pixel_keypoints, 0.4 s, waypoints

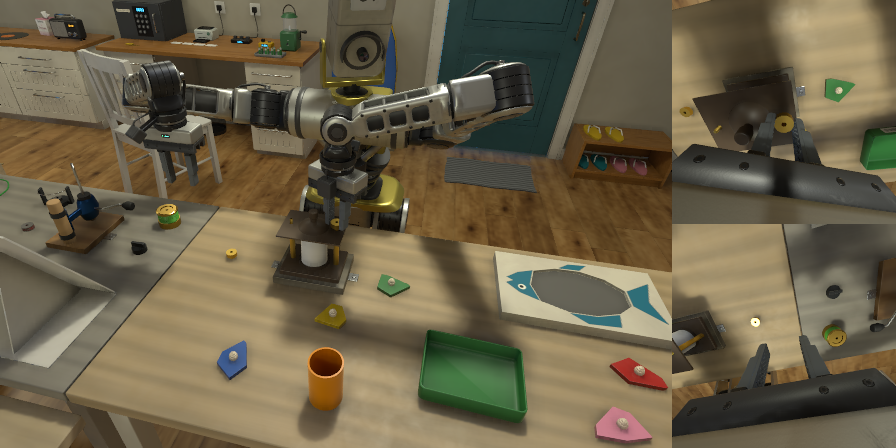R -329 -99 912, -1 81 58, -97 -14 17, 42. L 1 -7 883, -2 81 58, 80 35 -48, 25. Base. Camera 659, 1 -81 -58

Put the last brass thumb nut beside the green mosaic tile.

R335351501 L501415500504491514495493485 B500500500
